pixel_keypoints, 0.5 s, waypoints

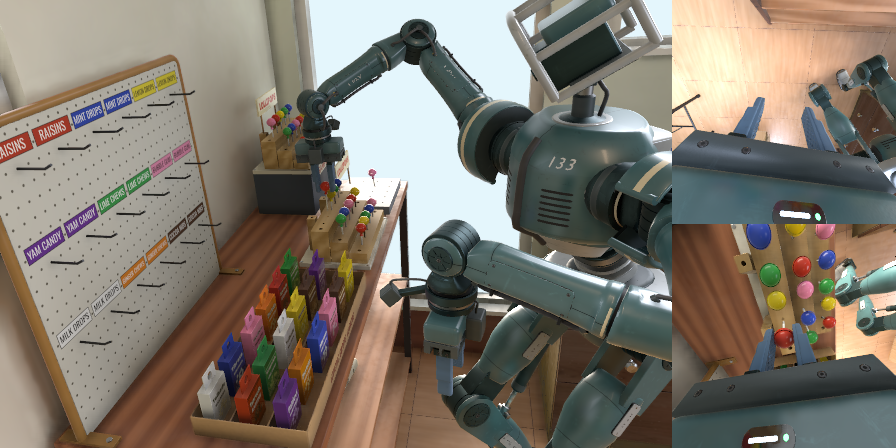R -26 -93 1357, 13 88 45, 96 -1 -27, 25. L 169 218 803, 9 89 44, 42 -43 80, 53. Base. Camera 686, -9 -89 -44

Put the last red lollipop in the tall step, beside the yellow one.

R482379503482447502496446504 L613618500 B500500500
